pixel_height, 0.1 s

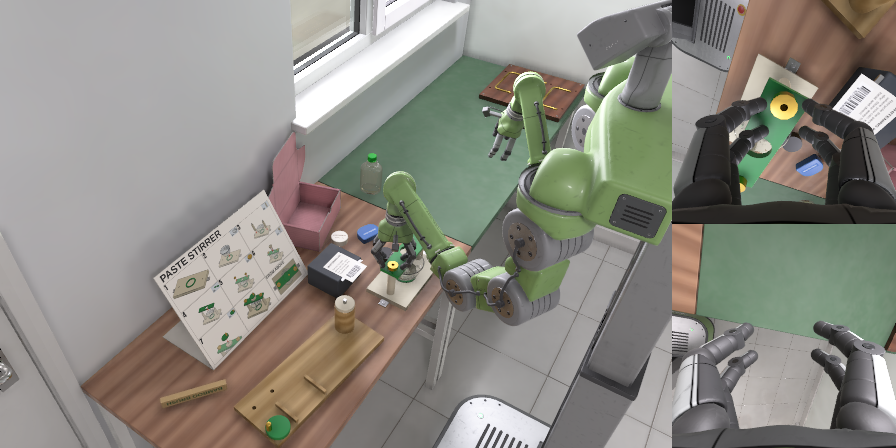R 501 1006 1491, -7 94 33, 28 -30 91, 66, tips 19 -41 147, 18 41 147, -18 41 147, -18 -41 146. L 160 1146 1135, 0 100 0, -99 0 13, 38, tips 18 27 147, 18 -27 146, -18 -26 147, -18 27 146. Base. Camera 1275, 0 67 75, 100 0 0

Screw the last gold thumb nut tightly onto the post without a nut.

R499144269500500500499t500500500i500500500m500500500r500500500 L389260129500437500501i500499500r500499500 B500500500
